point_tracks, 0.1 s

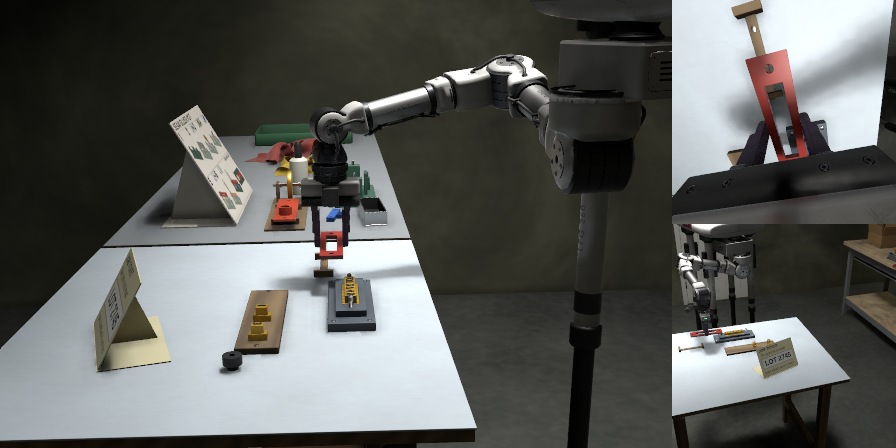R -9 31 1610, 2 97 25, 100 -2 0, 43. Base. Camera 506, -3 -97 -24
0: (329.1, 178.8, 1.580)
1: (314.2, 239.4, 1.610)
2: (346.6, 238.8, 1.610)
base: (0.000, 0.000, 0.000)

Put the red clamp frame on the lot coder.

0: (335.0, 185.0, 1.525)
1: (322.2, 247.7, 1.555)
2: (350.4, 247.1, 1.555)
